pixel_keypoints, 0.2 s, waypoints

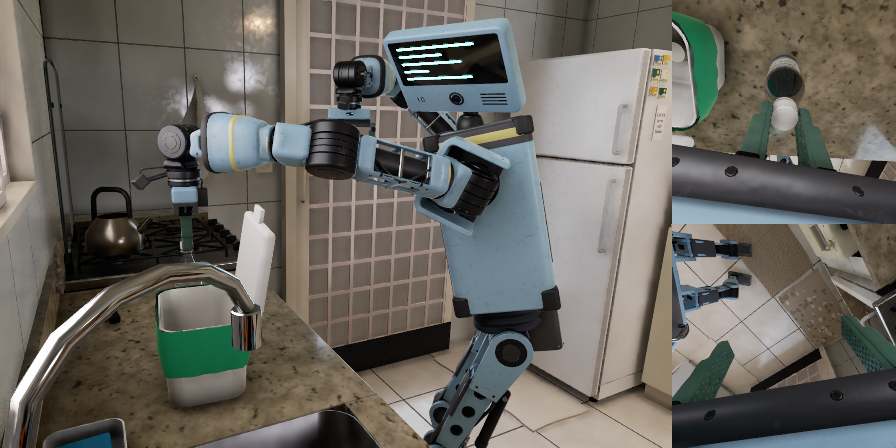R 34 -192 1303, -2 97 23, -100 -1 -5, 110. L -312 38 999, -2 97 22, -30 -22 93, 24. Camera 1388, 2 -97 -23

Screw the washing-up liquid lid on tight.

R510335507533403500486401501 L352439506354521495355525518
